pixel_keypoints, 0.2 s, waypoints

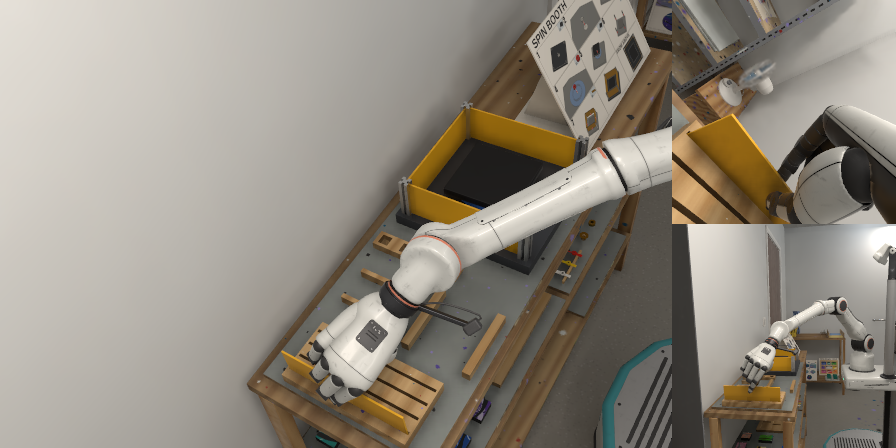R 11 268 1200, -29 49 82, -58 59 -56, 3, tips 21 49 177, 23 84 178, 9 62 106, -14 57 94, -31 56 84. Base. Camera 1159, -15 -66 -74

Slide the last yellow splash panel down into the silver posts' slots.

R529703500508732499503744501t500506500i500497501m500500500r500499500l501499499 B500499500
